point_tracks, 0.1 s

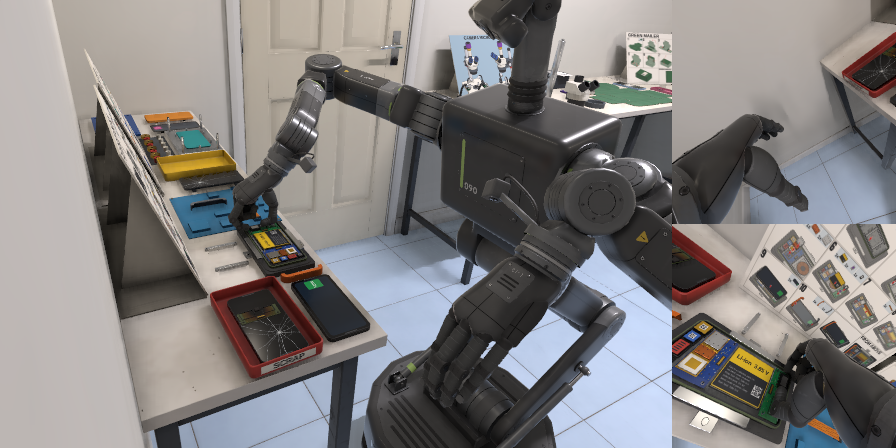R -178 11 1030, -5 88 47, -89 18 -42, 13, tips 18 27 107, 18 67 108, 6 43 72, -10 41 63, -21 39 56. L 156 162 553, -5 87 49, 85 -21 47, 96, tips 15 12 123, 21 -106 124, 4 -106 125, -13 -107 122, -28 -104 102. Base. Camera 1341, 6 -87 -49
0: (251.8, 177.1, 0.973)
1: (260.8, 226.7, 1.036)
2: (246.5, 229.4, 1.023)
3: (0.018, 0.027, 0.107)
4: (0.018, 0.067, 0.108)
5: (0.006, 0.043, 0.072)
6: (-0.010, 0.041, 0.063)
7: (-0.021, 0.039, 0.056)
10: (490.2, 277.8, 0.494)
11: (502.1, 344.3, 0.581)
12: (430.7, 379.2, 0.526)
13: (0.015, 0.012, 0.123)
14: (0.021, -0.106, 0.124)
15: (0.004, -0.106, 0.125)
16: (-0.013, -0.107, 0.122)
17: (-0.028, -0.104, 0.102)
base: (0.000, 0.000, 0.000)

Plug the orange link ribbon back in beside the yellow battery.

0: (251.5, 173.6, 0.970)
1: (260.6, 223.6, 1.033)
2: (246.0, 226.3, 1.019)
3: (0.017, 0.027, 0.107)
4: (0.018, 0.066, 0.108)
5: (0.006, 0.044, 0.074)
6: (-0.010, 0.041, 0.064)
7: (-0.021, 0.040, 0.058)
10: (490.3, 277.6, 0.494)
11: (502.1, 344.2, 0.581)
12: (430.8, 379.0, 0.526)
